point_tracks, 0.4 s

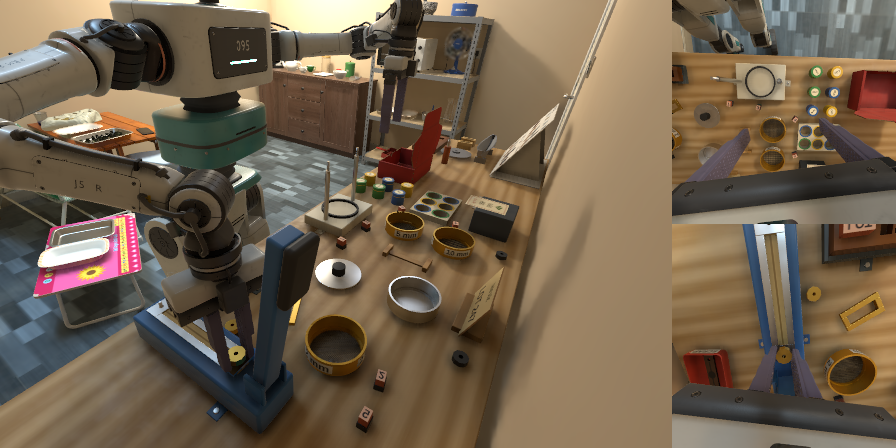R -154 200 507, 0 88 48, 74 -32 59, 27. L 153 -282 914, -5 85 52, 38 -46 80, 128. Base. Camera 524, 5 -85 -52
0: (222.1, 292.5, 0.449)
1: (220.7, 361.9, 0.493)
2: (248.6, 344.9, 0.521)
10: (396.7, 74.3, 0.852)
11: (396.4, 115.9, 0.974)
12: (383.0, 127.6, 0.855)
base: (0.000, 0.000, 0.000)

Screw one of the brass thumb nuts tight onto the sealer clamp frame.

0: (221.1, 293.2, 0.448)
1: (221.7, 351.6, 0.510)
2: (248.1, 354.9, 0.504)
10: (396.7, 74.3, 0.852)
11: (396.4, 115.9, 0.974)
12: (383.0, 127.5, 0.855)
